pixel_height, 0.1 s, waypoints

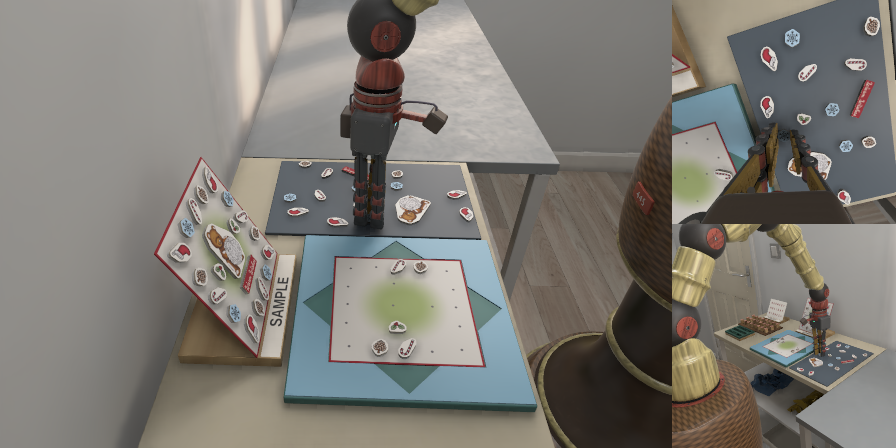R 57 468 619, 0 100 0, 27 0 96, 19. Camera 495, 0 63 78, 100 0 0

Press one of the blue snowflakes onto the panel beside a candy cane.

R371205035500500500495
